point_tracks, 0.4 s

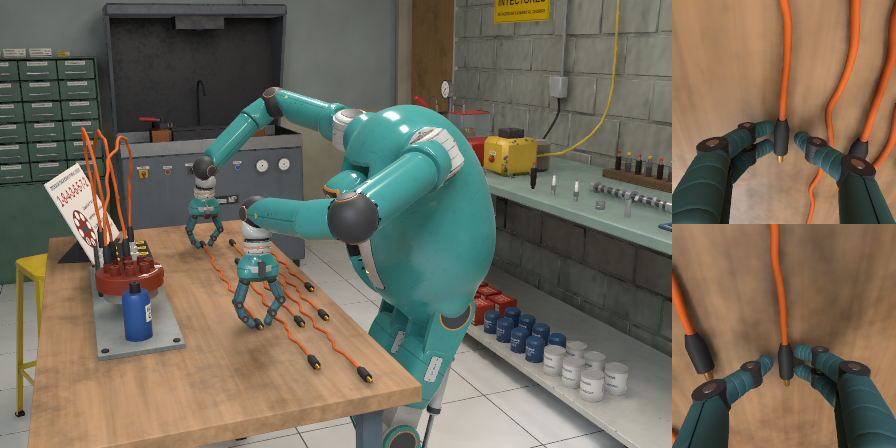R -404 55 2154, -8 93 35, -94 5 -34, 21, tips 0 -20 145, 12 18 146, -12 18 147. L -168 208 1538, 1 99 13, 94 -5 34, 21, tips 0 20 145, 12 -19 146, -12 -19 146. Base. Camera 595, -1 -97 -25
0: (203.4, 203.9, 2.112)
1: (209.6, 240.5, 2.161)
2: (196.0, 241.3, 2.147)
3: (0.000, -0.020, 0.145)
4: (0.012, 0.018, 0.146)
5: (-0.012, 0.018, 0.147)
10: (256.8, 264.2, 1.523)
11: (267.3, 317.4, 1.545)
12: (248.8, 319.3, 1.531)
13: (0.000, 0.020, 0.145)
14: (0.012, -0.019, 0.146)
15: (-0.012, -0.019, 0.146)
base: (0.000, 0.000, 0.000)

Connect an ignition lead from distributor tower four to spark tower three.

0: (203.1, 205.2, 2.112)
1: (207.4, 242.0, 2.159)
2: (197.0, 242.5, 2.148)
3: (0.000, -0.015, 0.145)
4: (0.012, 0.012, 0.146)
5: (-0.012, 0.015, 0.147)
10: (256.2, 266.1, 1.523)
11: (261.6, 319.8, 1.542)
12: (252.7, 320.7, 1.535)
13: (0.000, 0.016, 0.145)
14: (0.012, -0.012, 0.147)
15: (-0.012, -0.014, 0.146)
